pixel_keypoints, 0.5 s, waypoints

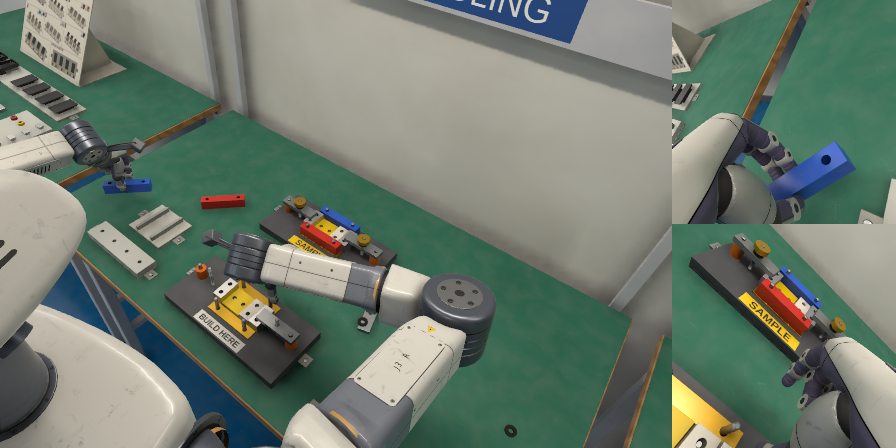R -102 125 927, -3 71 70, 51 -59 63, 38, tips 15 10 124, 15 83 125, 6 43 74, -10 41 65, -22 39 59. L -537 -104 1159, -5 71 70, 16 70 -70, 17, tips 15 -31 124, 23 -62 126, 6 -63 126, -10 -40 60, -21 -40 54. Base. Camera 832, 4 -71 -70

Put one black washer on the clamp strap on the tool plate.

R510558504503630505512601502t500500500i500500500m500500500r500500500l500500500 L304406443316470451318462443t502483495i499510497m500509496r500498497l500498497 B500500500
